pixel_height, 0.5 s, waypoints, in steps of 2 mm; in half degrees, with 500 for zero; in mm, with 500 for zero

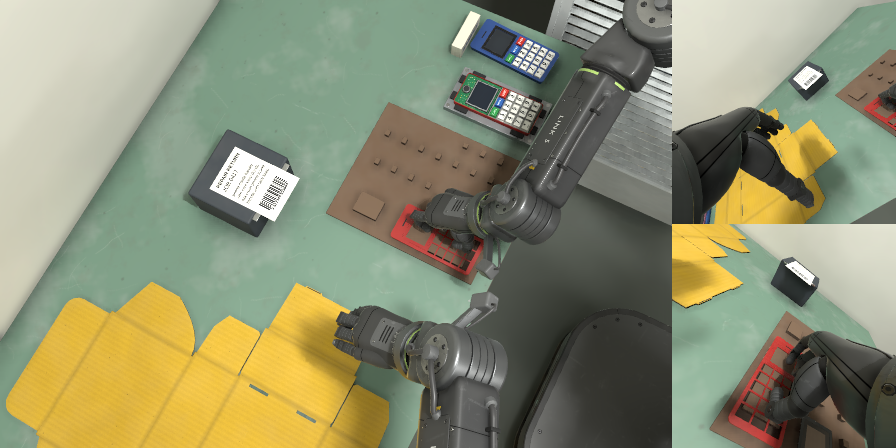R 49 1188 347, -7 99 -12, -86 0 52, 23, tips 14 15 90, 14 63 91, 6 37 62, -8 34 55, -18 32 50. L -30 999 167, 0 100 0, 88 0 -48, 81, tips 13 10 103, 18 -89 104, 3 -90 105, -11 -90 102, -24 -88 86. Camera 2010, -9 95 30, 100 9 0

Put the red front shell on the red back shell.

R439240405500500500501t500500500i500500500m500500500r500500500l500500500 L386336506
